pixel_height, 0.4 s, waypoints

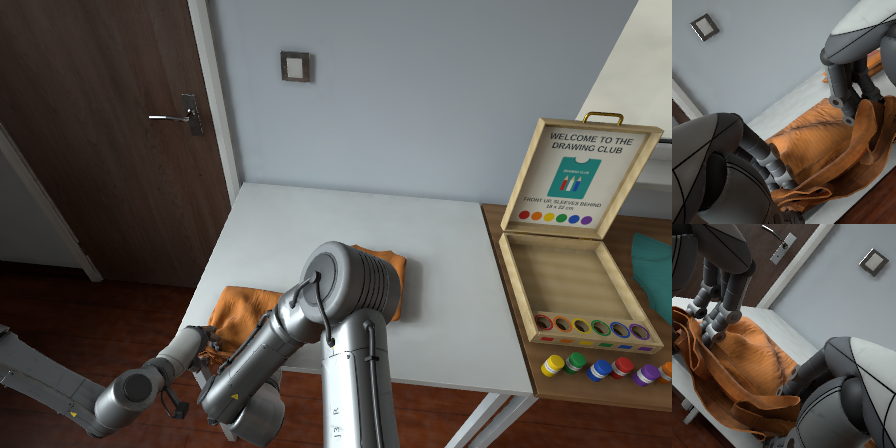R -137 835 405, 0 92 39, -11 -39 92, 17, tips 16 33 134, 25 66 135, 6 67 135, -11 61 131. L -260 834 417, 17 92 35, -29 38 -88, 13, tips 16 -34 134, 25 -62 135, 6 -66 135, -12 -59 131. Base. Camera 863, 3 70 72, 100 -4 0

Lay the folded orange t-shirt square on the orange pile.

R264357025493499500498t500500500i500499500m500500500r500499500 L212351027495499502499t500499500i500500500m500501500r500500500 B500500500
